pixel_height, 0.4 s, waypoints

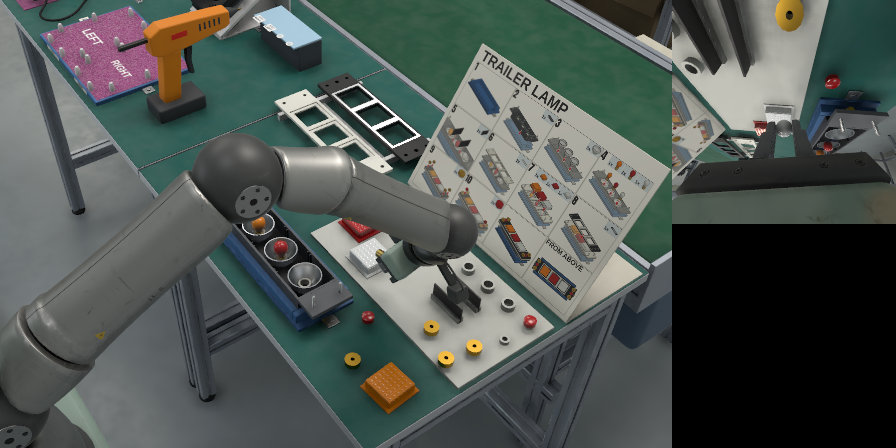R 102 1003 929, -28 82 50, -76 13 -64, 22. Base. Camera 1089, 1 70 71, 100 -1 0

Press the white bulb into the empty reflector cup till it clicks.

R366251103488480454478 B500500500
